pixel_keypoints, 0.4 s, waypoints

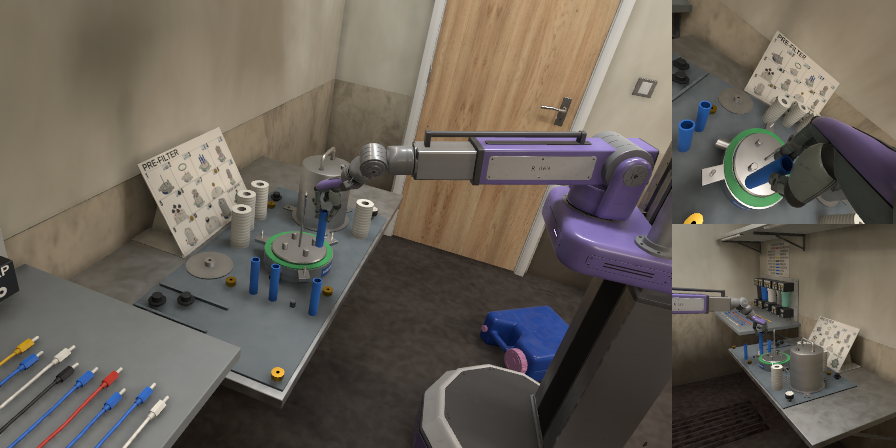R -34 -25 1325, -14 86 49, -79 -40 47, 15, tips 16 32 122, 24 62 123, 7 62 123, -8 29 64, -17 31 57. Base. Camera 1555, 14 -86 -49

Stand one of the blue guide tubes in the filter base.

R490413557487472558482468552t502529487i498485496m498484492r500500499l500500501 B500500500
